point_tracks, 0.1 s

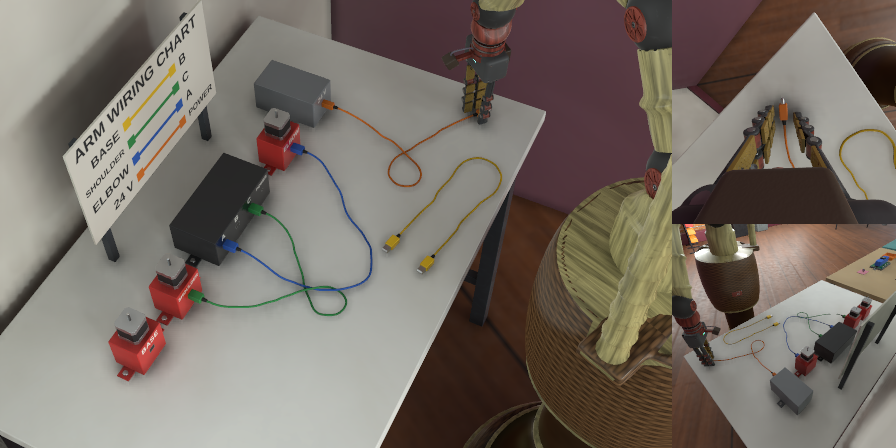R 298 -241 2046, 1 60 80, 39 74 -55, 31. Base. Camera 2338, -1 -60 -80
0: (483.6, 66.3, 1.950)
1: (471.6, 99.7, 2.060)
2: (482.9, 116.0, 2.032)
base: (0.000, 0.000, 0.000)

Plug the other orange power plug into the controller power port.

0: (483.7, 66.3, 1.949)
1: (475.0, 104.6, 2.051)
2: (479.5, 111.0, 2.040)
